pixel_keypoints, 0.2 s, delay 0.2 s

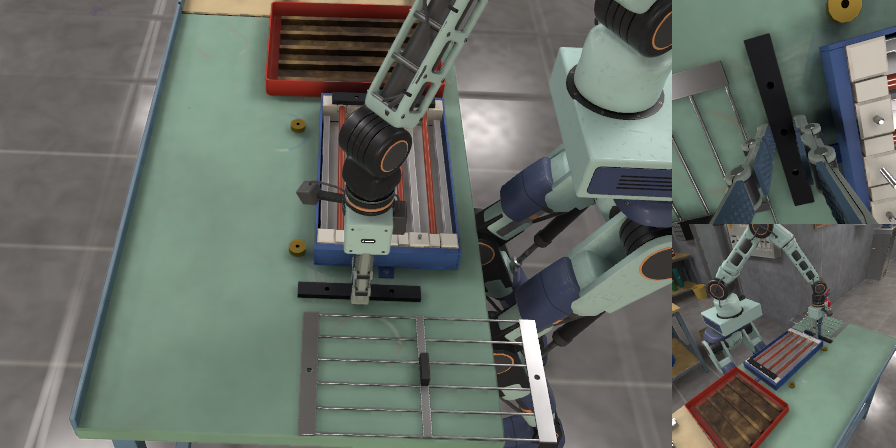R 36 87 1154, -4 66 75, 1 -75 66, 22. Base. Camera 941, 4 -66 -75

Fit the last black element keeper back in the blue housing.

R534462465527563470527535466 B500500500
